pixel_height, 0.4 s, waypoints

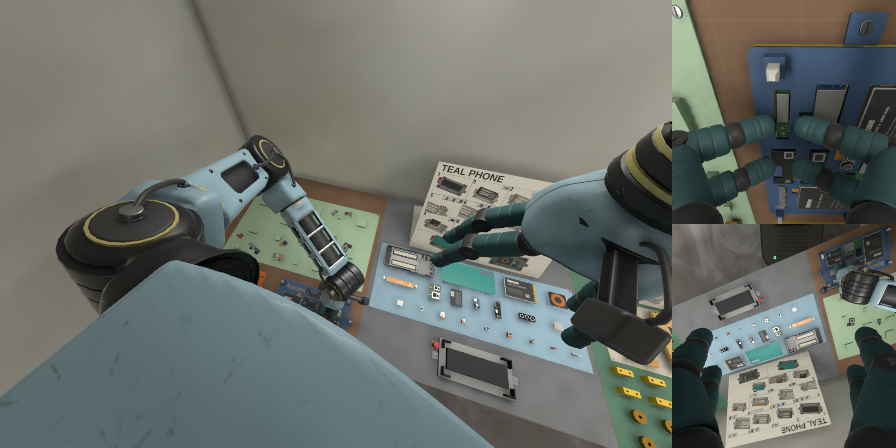R 180 229 78, 0 100 0, -80 0 60, 112, tips 19 -66 131, 19 66 131, -19 66 131, -19 -66 131. L -20 710 181, -18 98 7, -29 2 -96, 12, tips 19 14 109, 19 -14 109, -19 -14 109, -19 14 109. Base. Camera 717, 0 84 54, 100 0 0

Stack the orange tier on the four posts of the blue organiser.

R506278488500500500500 L279286040496500491511t500505500i500495500m500495500r500505500 B500500500
